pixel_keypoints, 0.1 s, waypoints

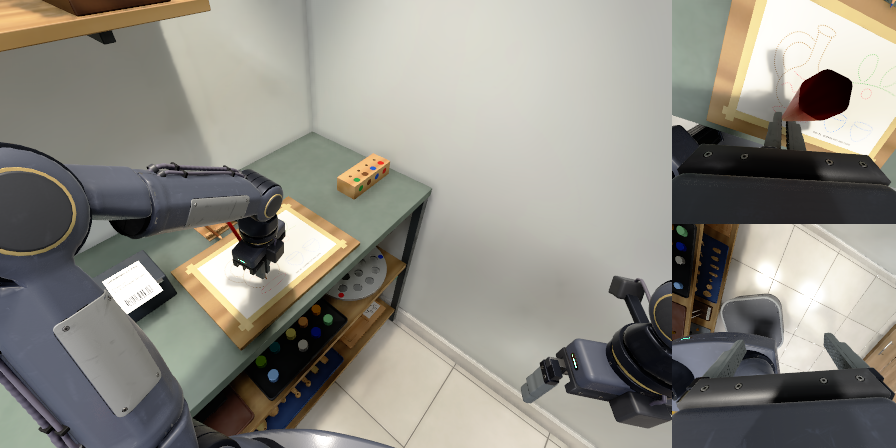R 320 236 417, 0 71 71, 98 14 -14, 110. L -158 100 680, -12 66 74, 43 -64 64, 6. Base. Camera 627, 0 -71 -71

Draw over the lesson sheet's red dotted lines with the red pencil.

R800713499687749500793782500 L430531501429566506422575514 B500500500
